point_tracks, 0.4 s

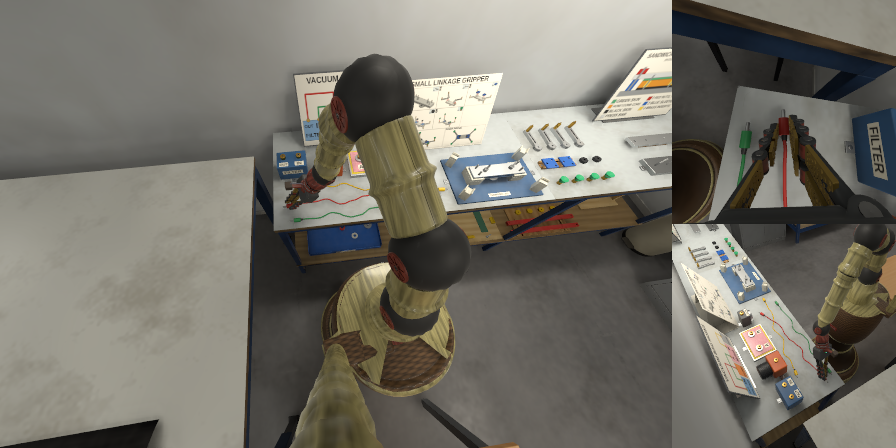R -183 -85 935, -53 29 80, -23 -95 19, 16. Camera 865, 0 -42 -91
0: (303.1, 191.1, 0.840)
1: (292.0, 206.8, 0.932)
2: (290.3, 198.7, 0.939)

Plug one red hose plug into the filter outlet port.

0: (295.5, 190.3, 0.772)
1: (287.7, 201.1, 0.879)
2: (285.8, 196.4, 0.878)
